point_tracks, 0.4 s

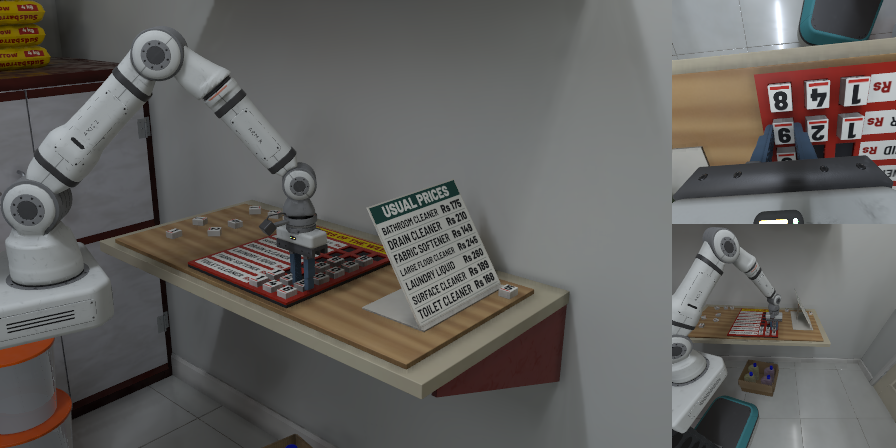R -71 125 1545, 2 95 31, -72 -20 67, 27. Base. Camera 1501, -1 -95 -31
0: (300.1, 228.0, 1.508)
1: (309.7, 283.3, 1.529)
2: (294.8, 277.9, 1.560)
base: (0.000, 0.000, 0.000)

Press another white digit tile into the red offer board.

0: (300.0, 222.2, 1.505)
1: (311.9, 278.6, 1.522)
2: (292.2, 271.5, 1.563)
